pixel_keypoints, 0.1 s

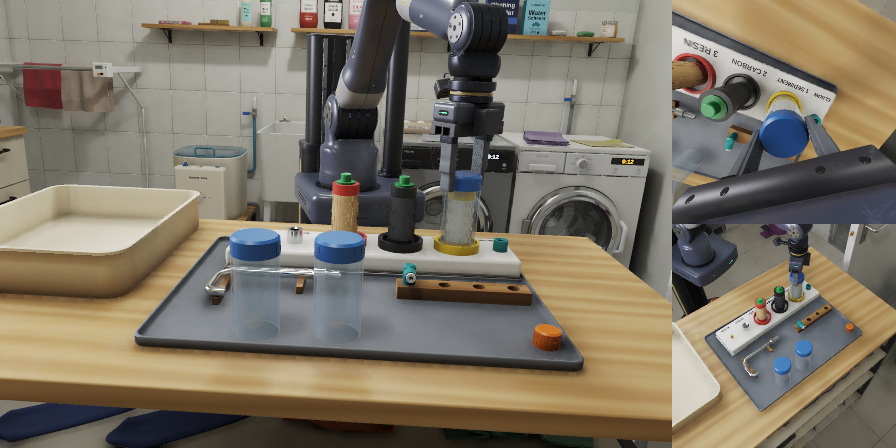R 196 -66 856, -3 96 28, 80 -14 58, 58. Camera 318, 3 -96 -28

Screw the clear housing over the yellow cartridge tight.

R632318499604439496643432502
